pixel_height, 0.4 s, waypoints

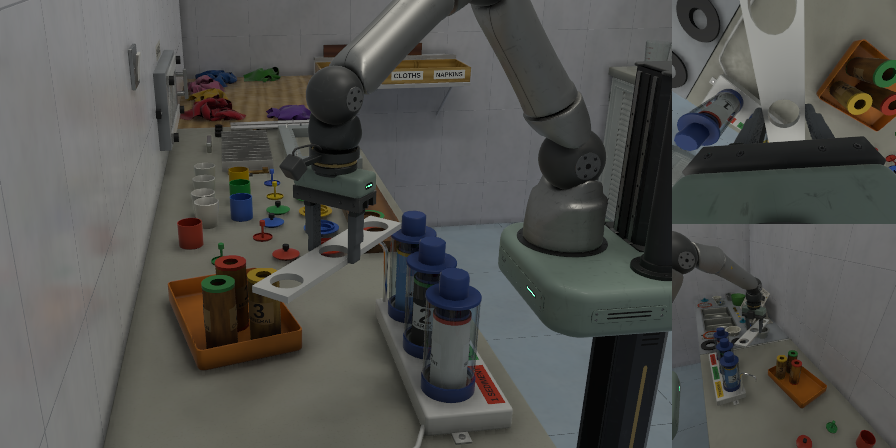R -3 426 972, -1 100 0, -84 -1 55, 57. Base. Camera 660, 0 37 93, 100 0 0

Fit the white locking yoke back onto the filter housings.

R402226253500444500490
